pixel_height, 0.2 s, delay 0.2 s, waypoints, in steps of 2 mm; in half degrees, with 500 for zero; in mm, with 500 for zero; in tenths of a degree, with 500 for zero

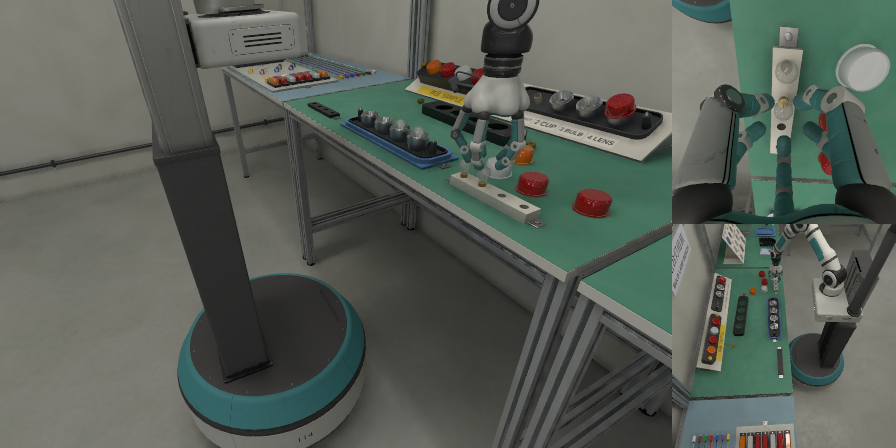R 270 288 668, 0 100 0, 92 0 -39, 45, tips 0 -30 146, 29 -10 146, 18 25 146, -18 25 147, -29 -9 147. Base. Camera 1167, -3 53 85, 100 6 0

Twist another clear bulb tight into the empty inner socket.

R484167429501501500479t500512500i489504500m493491500r507490500l512503500 B500500500
